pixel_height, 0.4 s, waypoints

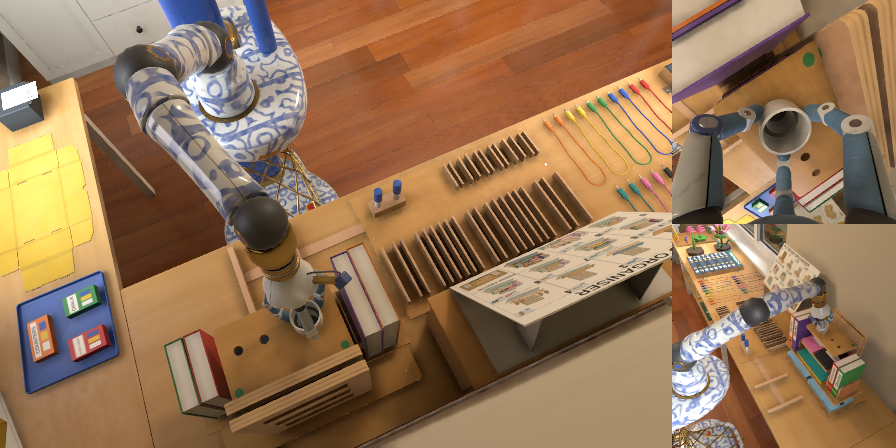R -122 790 190, 11 95 -29, -60 -17 -78, 52, tips 0 -34 146, 29 17 146, -30 17 146. Base. Camera 1129, -8 90 42, 100 9 0

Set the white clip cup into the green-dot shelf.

R305316337500500500485t500511497i488493496m514492496 B500500500
